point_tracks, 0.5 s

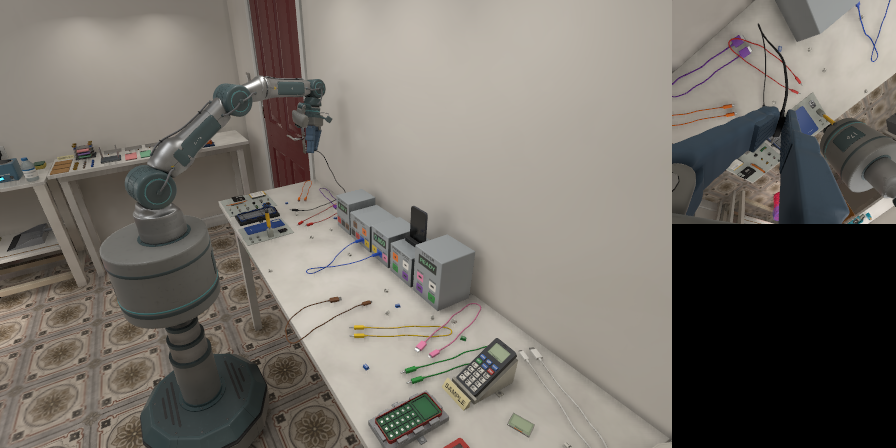R -106 -314 1637, -5 97 23, -44 18 -88, 8. Base. Camera 776, -5 -88 -47
0: (311.3, 120.0, 1.610)
1: (311.7, 149.1, 1.649)
2: (308.5, 149.2, 1.624)
base: (0.000, 0.000, 0.000)

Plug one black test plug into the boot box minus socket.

0: (296.9, 99.8, 1.563)
1: (302.4, 128.8, 1.623)
2: (298.7, 130.1, 1.604)
